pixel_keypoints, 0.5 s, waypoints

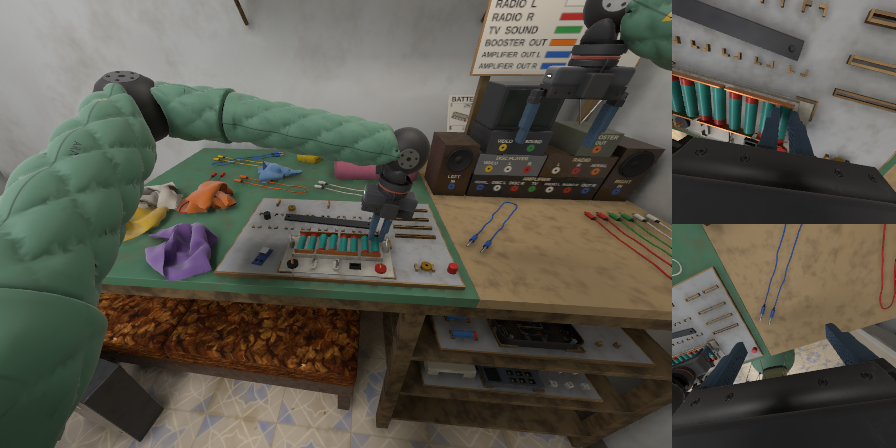R 435 -170 491, 0 82 57, 98 11 -17, 110. L 98 27 595, -18 80 58, 98 19 3, 14. Base. Camera 1231, 0 -82 -57

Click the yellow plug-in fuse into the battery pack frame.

R751265500 L549410542543481527531474549 B500500500
